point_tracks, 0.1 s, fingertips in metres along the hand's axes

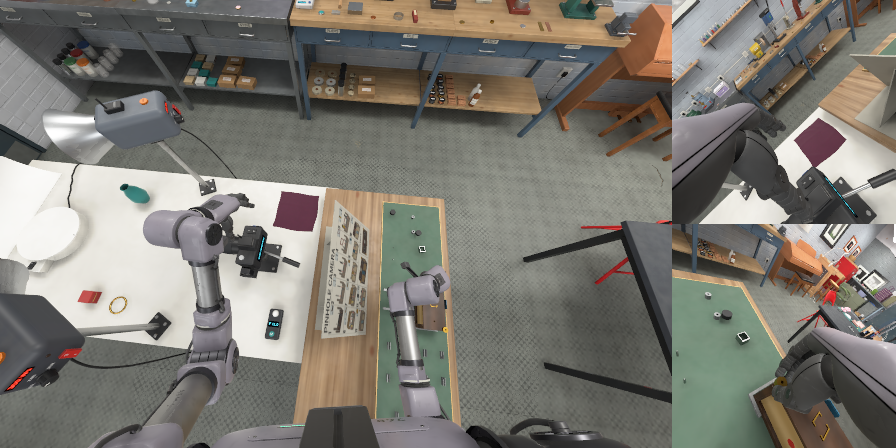R 320 194 809, -1 36 93, 90 -41 17, 10, tips 15 35 124, 22 60 125, 5 60 125, -12 43 56, -28 40 51. L -286 -9 669, 0 36 93, -29 89 -34, 96, tips 15 12 123, 26 -105 124, 5 -106 125, -16 -106 122, -40 -102 103. Base. Head -3 69. Camera 939, 0 -36 -93
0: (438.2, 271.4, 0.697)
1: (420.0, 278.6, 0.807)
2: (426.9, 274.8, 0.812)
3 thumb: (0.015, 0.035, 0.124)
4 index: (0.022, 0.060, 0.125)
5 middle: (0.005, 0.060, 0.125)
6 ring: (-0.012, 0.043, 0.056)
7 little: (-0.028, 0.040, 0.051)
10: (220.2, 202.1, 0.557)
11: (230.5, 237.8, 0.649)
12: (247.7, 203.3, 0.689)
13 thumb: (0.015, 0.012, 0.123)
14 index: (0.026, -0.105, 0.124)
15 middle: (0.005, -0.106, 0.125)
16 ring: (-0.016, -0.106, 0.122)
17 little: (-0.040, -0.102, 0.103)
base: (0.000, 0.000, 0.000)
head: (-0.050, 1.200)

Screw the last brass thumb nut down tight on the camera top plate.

0: (438.0, 271.6, 0.697)
1: (420.8, 277.0, 0.809)
2: (426.3, 277.0, 0.809)
3 thumb: (0.015, 0.043, 0.122)
4 index: (0.022, 0.055, 0.123)
5 middle: (0.005, 0.055, 0.123)
6 ring: (-0.012, 0.042, 0.056)
7 little: (-0.027, 0.040, 0.051)
10: (220.3, 202.3, 0.557)
11: (230.6, 238.0, 0.649)
12: (247.8, 203.5, 0.689)
